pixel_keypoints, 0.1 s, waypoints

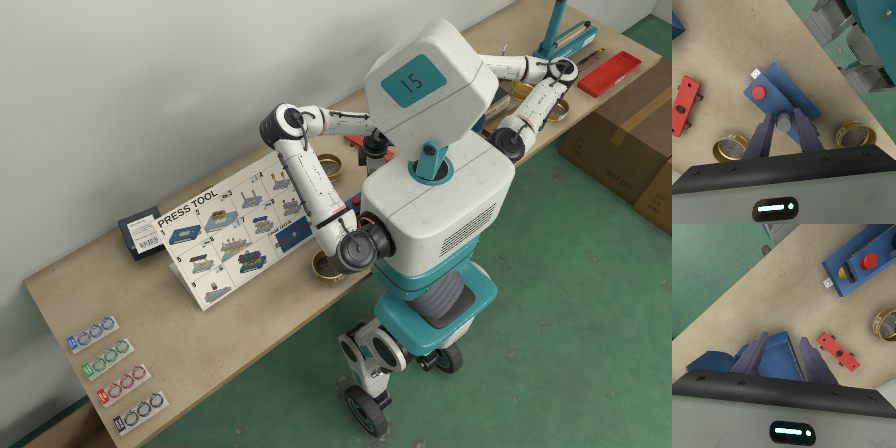R 303 -283 1664, 0 58 82, -100 -8 5, 60. L 106 -104 1599, 0 57 82, 7 82 -57, 37. Base. Camera 2172, 0 -58 -82

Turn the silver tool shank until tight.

R603317500 L537406500535451507535442493 B500500500
